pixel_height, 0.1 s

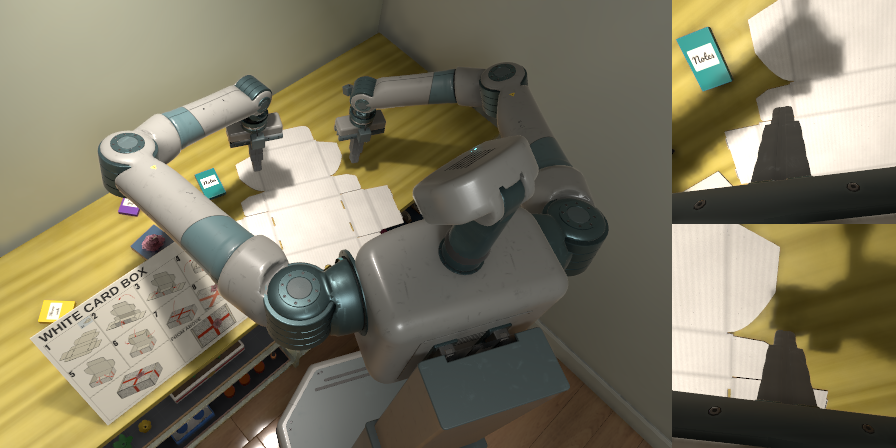R 164 1316 983, 0 100 -1, 96 0 30, 0. L -104 1217 868, 1 100 -1, 95 0 30, 0. Base. Camera 1367, 7 86 50, 100 -8 0

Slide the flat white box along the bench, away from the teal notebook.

R352159041 L242175090501500501500 B500500500
